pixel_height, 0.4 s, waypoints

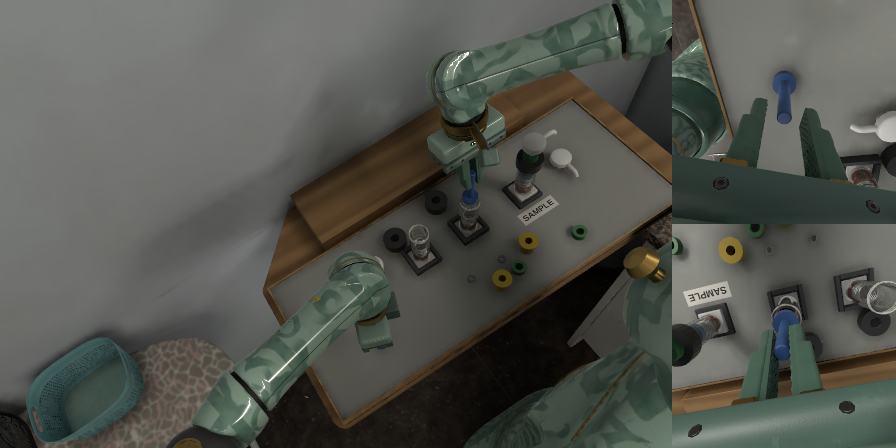R 80 778 469, 9 98 -16, -86 -1 -51, 11. L -97 870 248, 0 100 -1, -19 1 98, 30. Base. Camera 978, -17 87 45, 98 19 0

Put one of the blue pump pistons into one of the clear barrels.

R470190159500500500497 L377330092500500500500 B500500500
